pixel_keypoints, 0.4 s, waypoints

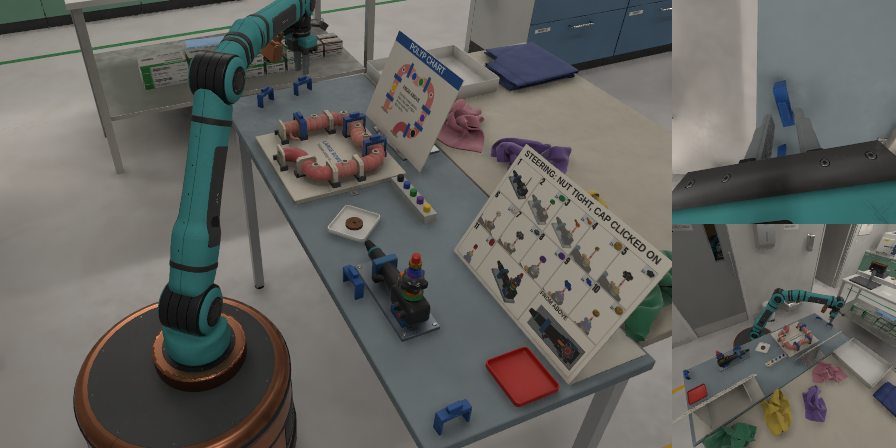R -113 -515 2080, 0 78 63, 68 46 -57, 28. Base. Camera 1848, 0 -78 -63

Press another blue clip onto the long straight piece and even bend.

R464228508 B500500500
